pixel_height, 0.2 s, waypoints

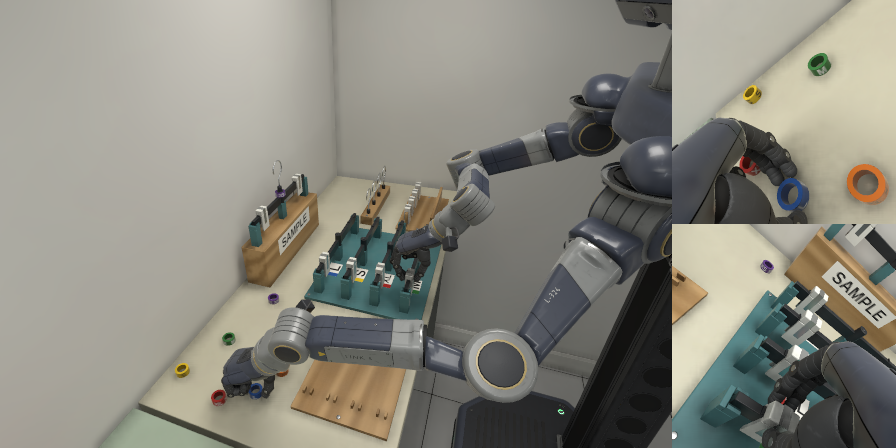R 158 611 749, -1 100 1, -93 -1 36, 17, tips 15 29 125, 24 62 125, 7 62 125, -10 43 56, -22 42 51. L -184 682 495, 0 100 1, 93 0 -36, 30, tips 15 -24 124, 24 -69 125, 7 -69 125, -10 -40 66, -21 -39 60. Base. Camera 698, -2 52 85, 100 3 0

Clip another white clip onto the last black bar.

R409272094500500500508t500495500i500506500m500506500r500499501l501499501 L254388015500500500493t500498500i500505500m500505500r500500499l500500500 B500500500
